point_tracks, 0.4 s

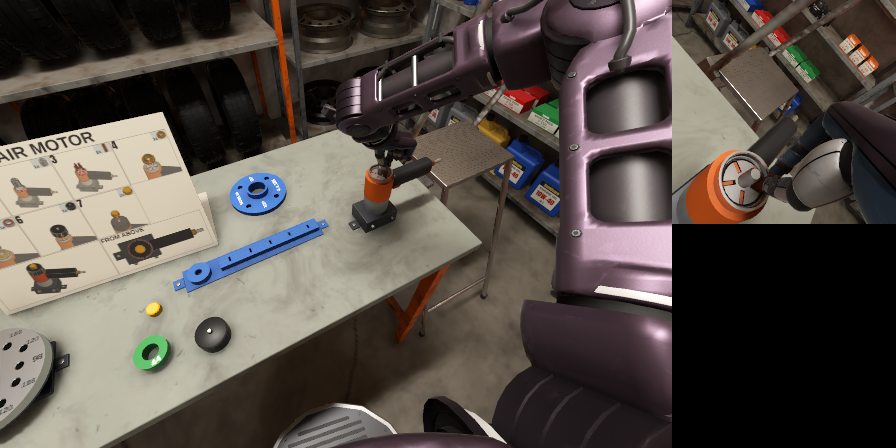R 106 -123 597, 5 58 81, 76 -55 35, 0, tips 13 31 104, 14 43 105, 6 37 56, -8 35 49, -18 34 45. Base. Camera 581, 0 -61 -79
0: (393.4, 110.5, 0.499)
1: (383.3, 165.4, 0.593)
2: (390.1, 160.7, 0.600)
3: (0.013, 0.031, 0.104)
4: (0.014, 0.043, 0.105)
5: (0.006, 0.037, 0.056)
6: (-0.008, 0.035, 0.049)
7: (-0.018, 0.034, 0.045)
base: (0.000, 0.000, 0.000)

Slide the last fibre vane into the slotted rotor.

0: (392.6, 116.3, 0.507)
1: (382.6, 169.5, 0.601)
2: (389.4, 164.7, 0.609)
3: (0.014, 0.039, 0.102)
4: (0.015, 0.037, 0.103)
